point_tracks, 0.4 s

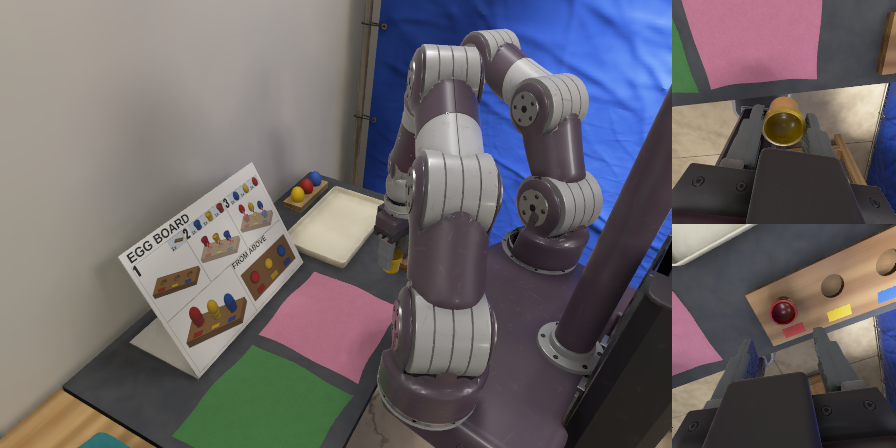R 196 -19 1259, -5 81 59, 64 -43 64, 62. L 120 70 1025, -5 80 59, 70 -39 59, 43. Base. Camera 864, 5 -80 -59
0: (417.5, 175.5, 1.188)
1: (401.9, 222.4, 1.233)
2: (419.2, 209.2, 1.285)
10: (399.5, 209.5, 0.954)
11: (401.4, 249.8, 1.044)
12: (382.4, 262.8, 1.006)
base: (0.000, 0.000, 0.000)

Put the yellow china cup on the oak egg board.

0: (417.9, 175.7, 1.186)
1: (402.2, 222.6, 1.231)
2: (419.6, 209.3, 1.283)
10: (399.9, 209.6, 0.952)
11: (400.6, 250.7, 1.040)
12: (384.0, 262.0, 1.008)
base: (0.006, -0.004, -0.013)
